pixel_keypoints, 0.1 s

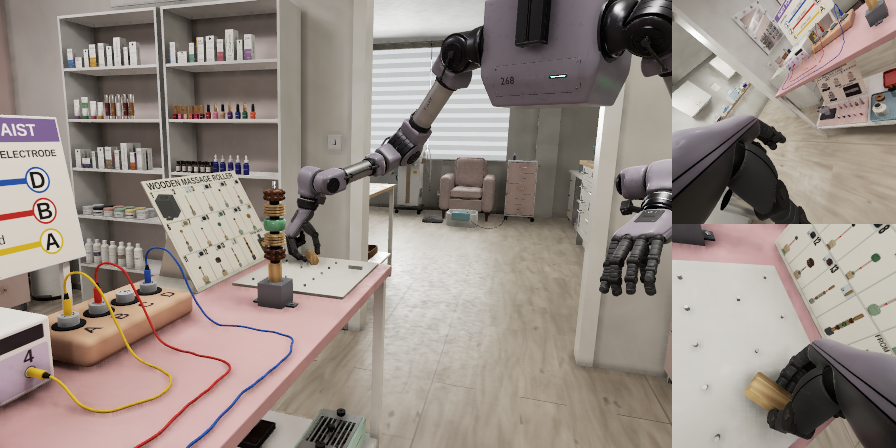R -79 90 1437, 40 88 27, -88 44 -14, 27, tips 15 23 125, 22 66 126, 5 66 126, -11 40 67, -27 37 59. L 490 106 802, -7 100 -6, 86 9 50, 96, tips 15 12 123, 26 -105 124, 5 -106 125, -16 -106 122, -40 -102 103. Base. Camera 1141, 1 -98 -18

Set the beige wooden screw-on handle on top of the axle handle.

R456491500478540499467547501t500503499i500498499m500499499r500500500l500500500 B500500500
